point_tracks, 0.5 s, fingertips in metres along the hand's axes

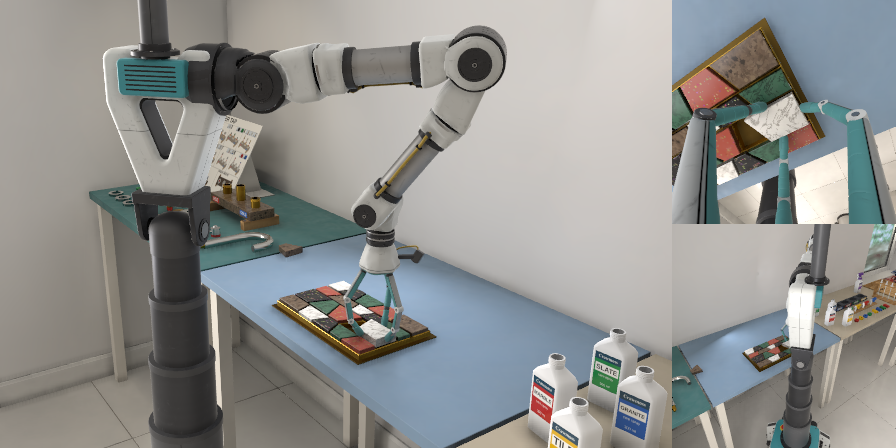R 91 231 1579, -1 95 32, -42 29 -86, 58, tips 0 -36 199, 29 17 199, -32 18 199. Base. Camera 752, 0 -95 -31
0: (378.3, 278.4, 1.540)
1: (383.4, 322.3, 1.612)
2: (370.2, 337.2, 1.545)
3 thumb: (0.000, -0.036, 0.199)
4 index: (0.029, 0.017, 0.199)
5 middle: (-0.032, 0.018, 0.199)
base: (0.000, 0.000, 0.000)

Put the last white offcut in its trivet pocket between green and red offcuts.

0: (378.2, 279.5, 1.541)
1: (383.6, 323.1, 1.613)
2: (370.0, 338.4, 1.545)
3 thumb: (0.000, -0.037, 0.199)
4 index: (0.030, 0.017, 0.199)
5 middle: (-0.033, 0.018, 0.199)
